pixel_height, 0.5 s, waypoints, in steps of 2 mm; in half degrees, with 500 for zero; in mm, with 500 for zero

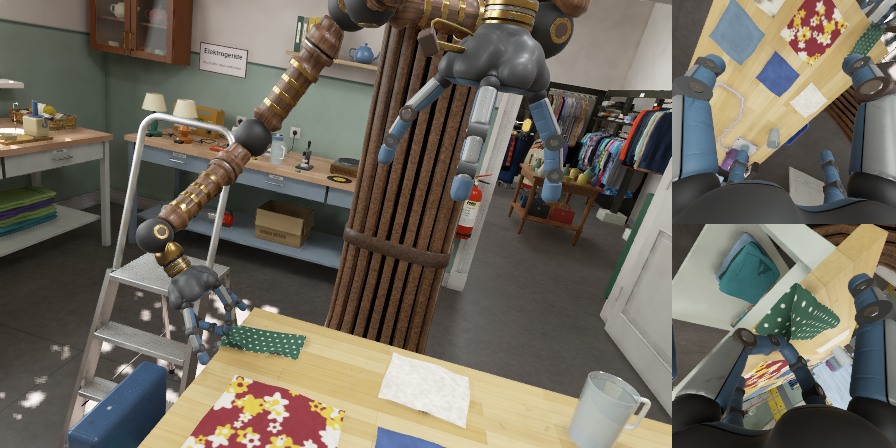R -170 639 882, 66 74 -10, 73 -67 -12, 0, tips 0 -9 174, 116 0 177, 0 6 173, -115 0 177. L 194 96 557, 0 100 0, -95 0 32, 195, tips 0 110 179, 110 0 179, 0 -110 179, -110 0 179. Camera 1524, 6 34 94, 99 -17 0

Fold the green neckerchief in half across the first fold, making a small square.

R222333436500499502500t500512492i500500500m500482487r499500500 L464170714500500500500
